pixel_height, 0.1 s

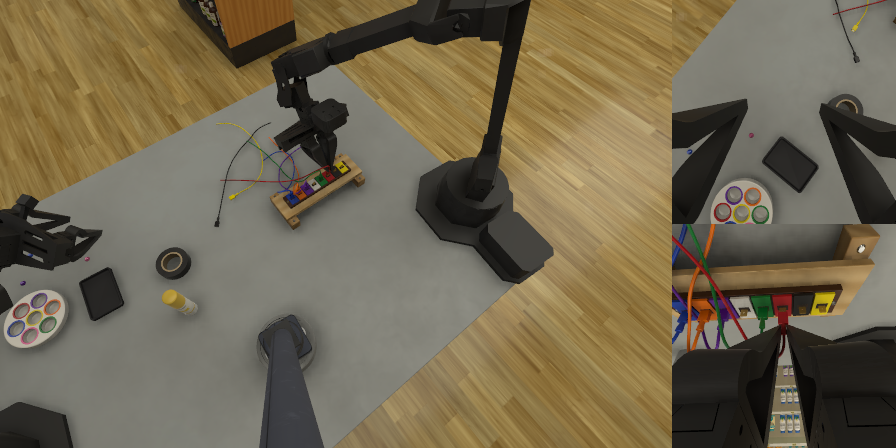R -16 572 416, 33 83 -44, 79 1 61, 5. L -438 519 249, 19 83 53, 93 2 -37, 66. Camera 647, 0 90 44, 100 0 0

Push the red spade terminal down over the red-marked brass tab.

R327166074501500500499 L078228128500500500500
